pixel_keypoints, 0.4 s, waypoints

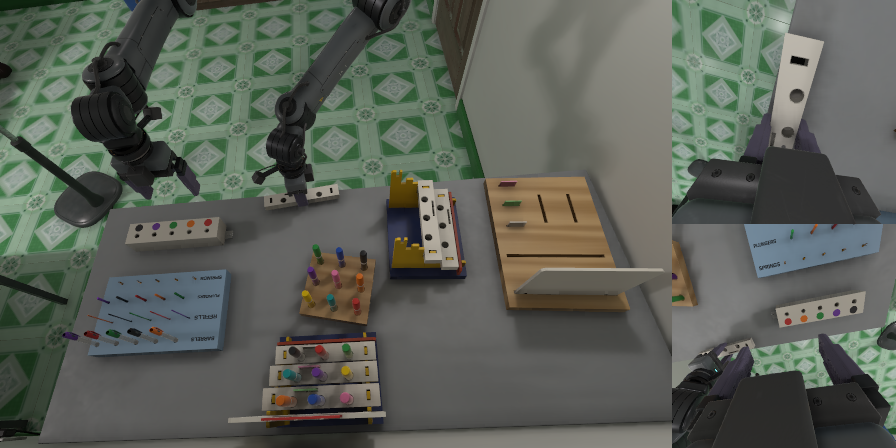R -349 -73 741, 9 47 88, -100 7 7, 94. L -95 -79 975, 10 47 88, 14 87 -48, 36. Base. Camera 838, -10 -47 -88

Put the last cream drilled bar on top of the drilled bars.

R302393500 L460401414470450432470440415 B500500500
